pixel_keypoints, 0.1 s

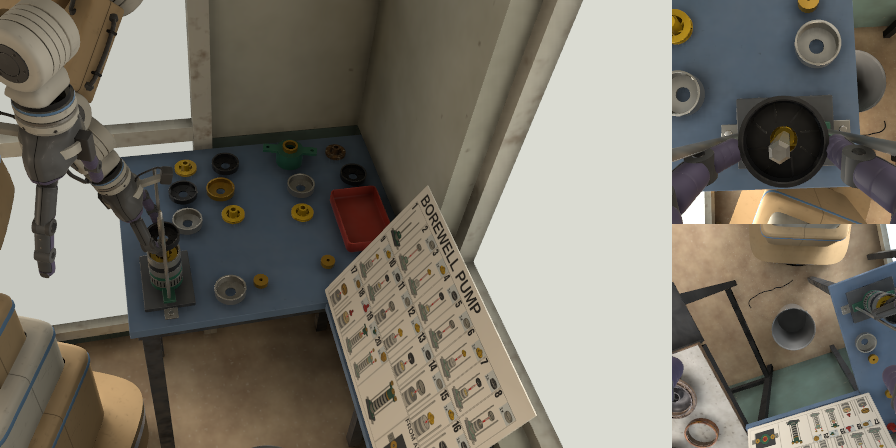R -306 -10 817, -11 66 74, 14 -73 67, 126, tips 0 -74 146, 0 74 147. L -304 17 1199, 25 56 79, 25 75 -61, 51, tips 0 34 146, 0 -34 146. Base. Camera 1080, 11 -66 -75

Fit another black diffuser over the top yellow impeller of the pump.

R219371500 L290468518325546520322509513t500489498i500516497
